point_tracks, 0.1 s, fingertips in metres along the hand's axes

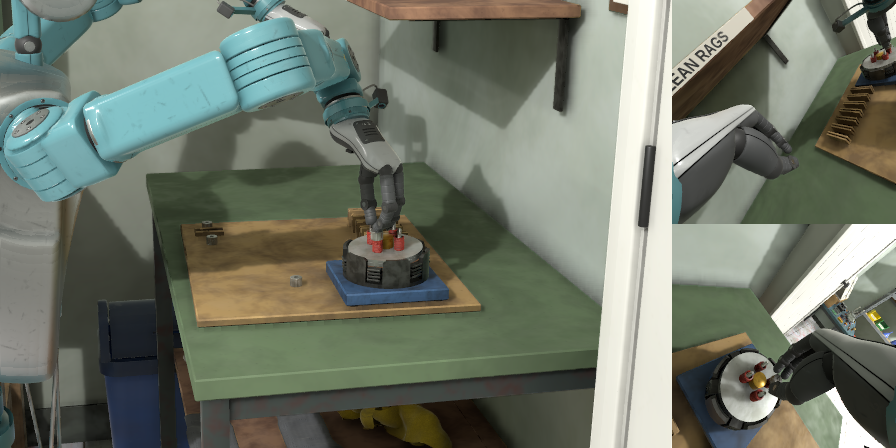R 57 -8 1547, -1 96 29, 51 26 -82, 15, tips 15 32 124, 23 61 125, 6 63 126. L -41 -243 1915, 16 96 24, -95 8 31, 1, tips 16 -35 124, 16 -59 125, 7 -43 74. Base. Camera 561, 1 -96 -29
0: (378.5, 132.3, 1.512)
1: (369.7, 214.2, 1.562)
2: (383.2, 220.6, 1.533)
3 thumb: (0.015, 0.032, 0.124)
4 index: (0.023, 0.061, 0.125)
5 middle: (0.006, 0.063, 0.126)
10: (299.3, 10.4, 1.885)
11: (305.1, 81.5, 1.918)
12: (316.7, 80.1, 1.911)
13 thumb: (0.016, -0.035, 0.124)
14 index: (0.016, -0.059, 0.125)
15 middle: (0.007, -0.043, 0.074)
base: (0.000, 0.000, 0.000)

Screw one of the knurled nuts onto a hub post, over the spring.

0: (378.6, 133.5, 1.509)
1: (365.0, 215.7, 1.557)
2: (387.7, 221.3, 1.534)
3 thumb: (0.015, 0.031, 0.124)
4 index: (0.023, 0.062, 0.125)
5 middle: (0.006, 0.068, 0.128)
10: (299.2, 9.9, 1.885)
11: (304.9, 81.1, 1.917)
12: (316.7, 79.6, 1.911)
13 thumb: (0.016, -0.034, 0.124)
